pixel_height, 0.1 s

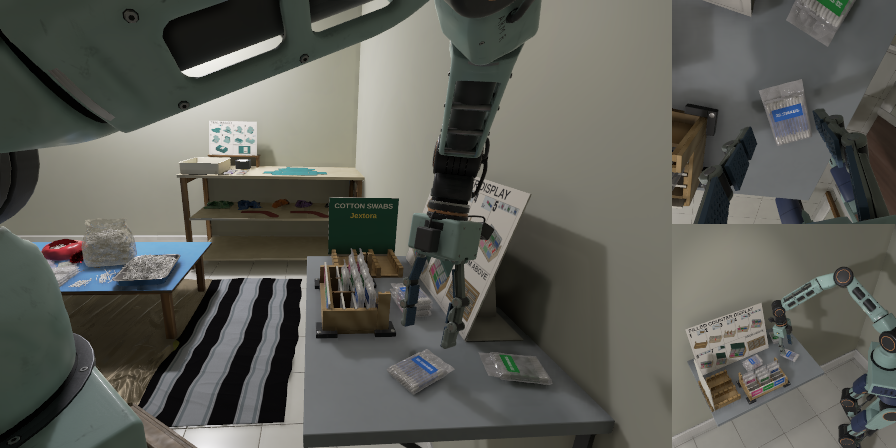R 164 318 498, -10 98 -16, 58 -7 -81, 72. Base. Camera 400, 1 28 96, 100 -3 0

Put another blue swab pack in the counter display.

R431334064500496511500 B500500500
